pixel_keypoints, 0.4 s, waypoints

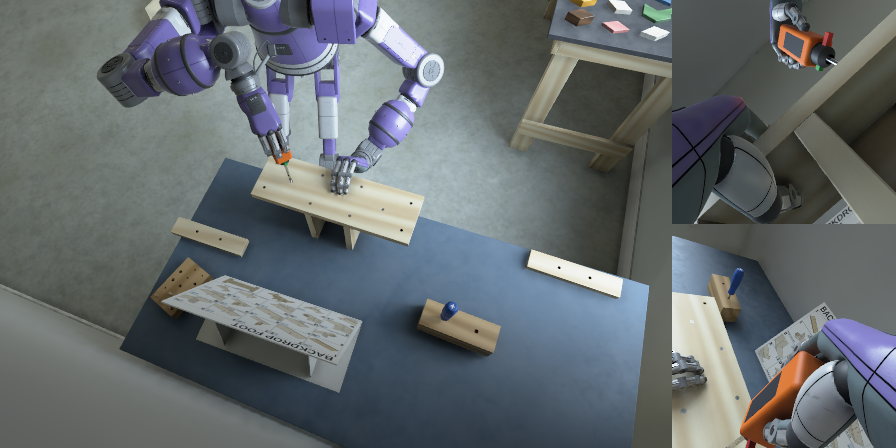R -135 -193 1018, 14 45 88, 39 79 -47, 35, tips 14 24 124, 23 73 126, 3 75 126, -13 63 120. L 3 -88 1163, -30 89 -35, 22 43 88, 12, tips 15 -32 124, 21 -60 125, 2 -58 125, -13 -56 121. Base. Camera 1194, -8 -41 -91

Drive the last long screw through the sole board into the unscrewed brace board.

R429331512440373508446390516t508549474i497464485m501476492r501503502 L514395499502453495501447504t502449467i498527486m503515491r501506497 B500500500
